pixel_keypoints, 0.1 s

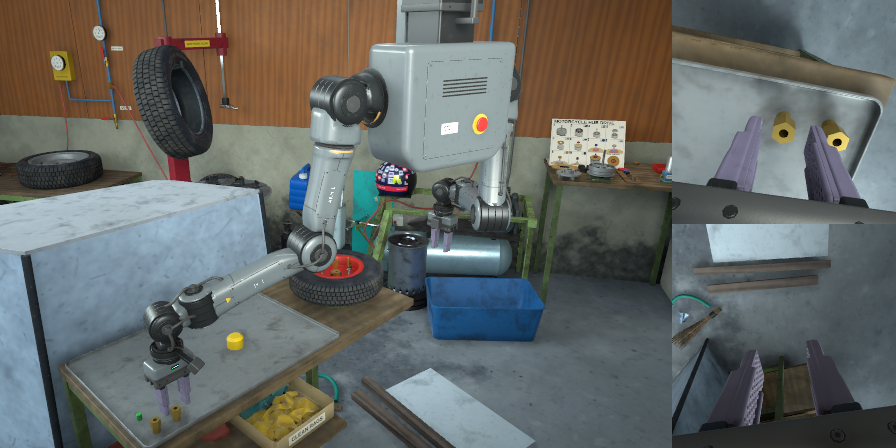R 367 78 1844, 0 93 36, 68 26 -69, 40. L -360 399 1175, 1 94 35, -68 26 -68, 40. Base. Camera 837, -1 -94 -35

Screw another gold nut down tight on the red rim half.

R605484500 L334705505327781505351762505 B500500500
